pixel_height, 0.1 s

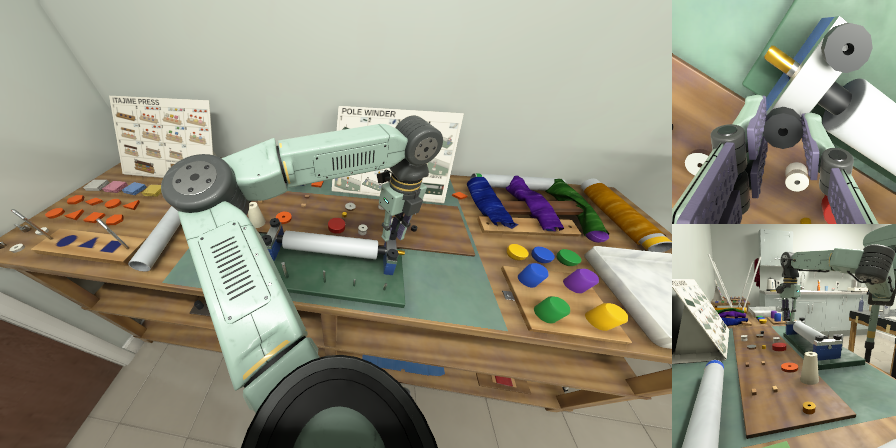R 146 426 397, 0 100 0, -90 0 -44, 24. Base. Head 2 45. Camera 530, 0 71 71, 100 0 0

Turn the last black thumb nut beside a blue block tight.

R391231104500556500476 B500500500
